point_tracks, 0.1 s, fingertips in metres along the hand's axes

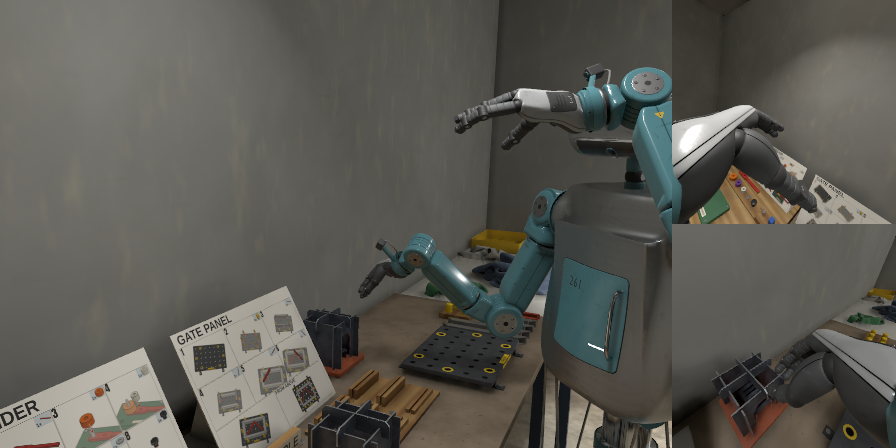R 76 184 1601, -65 74 17, 6 -17 98, 18, tips 15 31 124, 21 63 126, 4 63 125. L 234 -142 918, -64 37 67, 76 21 61, 96, tips 15 12 123, 21 -106 124, 4 -106 125. Camera 686, 1 -98 -17
0: (392.3, 258.4, 1.581)
1: (362.9, 292.9, 1.582)
2: (363.1, 288.9, 1.619)
3 thumb: (0.015, 0.031, 0.124)
4 index: (0.021, 0.063, 0.126)
5 middle: (0.004, 0.063, 0.125)
10: (554.1, 91.9, 0.838)
11: (507.0, 143.0, 0.954)
12: (462.0, 120.2, 0.882)
13 thumb: (0.015, 0.012, 0.123)
14 index: (0.021, -0.106, 0.124)
15 middle: (0.004, -0.106, 0.125)

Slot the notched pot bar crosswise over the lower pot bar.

0: (400.1, 258.5, 1.582)
1: (369.8, 292.2, 1.573)
2: (368.2, 288.3, 1.610)
5 middle: (0.004, 0.062, 0.125)
10: (554.1, 91.9, 0.838)
11: (506.9, 143.0, 0.954)
12: (462.0, 120.2, 0.882)
